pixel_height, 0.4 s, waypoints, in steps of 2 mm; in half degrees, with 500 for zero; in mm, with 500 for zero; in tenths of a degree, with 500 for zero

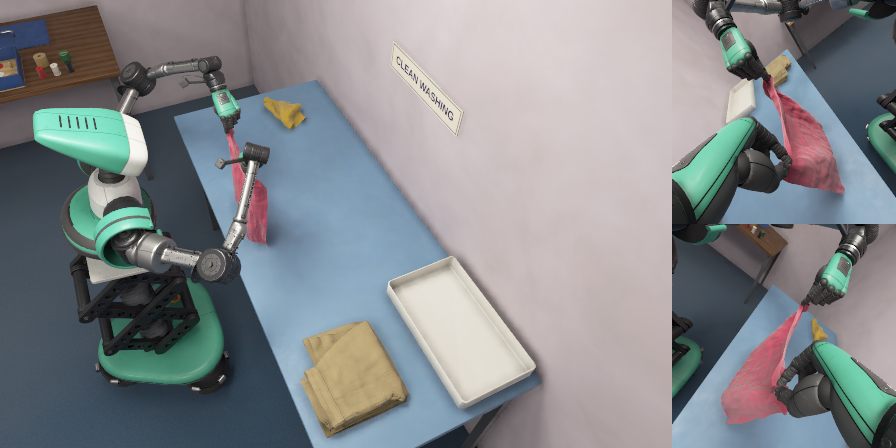R -251 1179 1150, 0 100 0, -35 1 94, 0, tips 14 43 122, 16 55 124, 6 45 62, -10 43 56, -22 42 51. L -356 1178 1383, 0 100 0, -51 0 86, 0, tips 10 -45 121, 17 -52 124, 6 -45 63, -10 -43 56, -22 -41 51. Base. Camera 2320, 2 77 63, 100 -2 0

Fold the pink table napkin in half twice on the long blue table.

R260180556500500500500t505527485i506471484m500500500r500500500l500500500 L237132557500500500500t509474486i506527484m500500500r500500500l500500500 B500500500
